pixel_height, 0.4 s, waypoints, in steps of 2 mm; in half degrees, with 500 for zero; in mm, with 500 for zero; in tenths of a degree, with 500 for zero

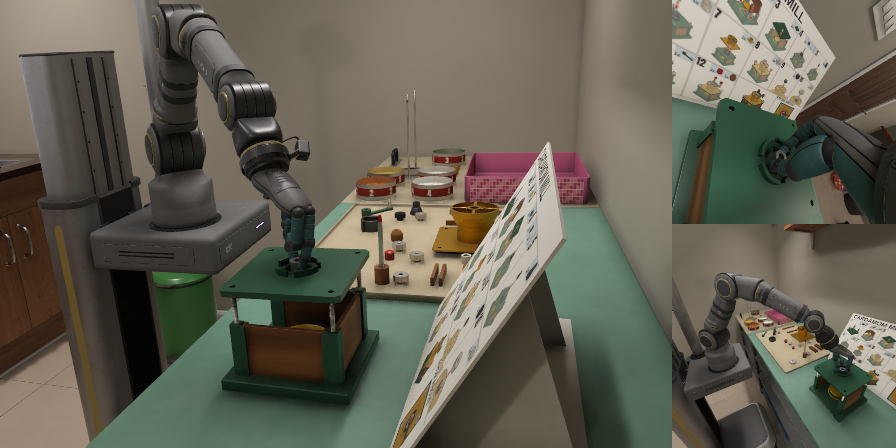R -65 253 699, -4 100 -5, 51 -3 -86, 2, tips 13 33 105, 12 57 105, 5 38 53. Base. Camera 1203, -2 29 96, 100 6 0

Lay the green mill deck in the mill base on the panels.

R295259474500500500498t504531482i506467484m500500500 B500500500
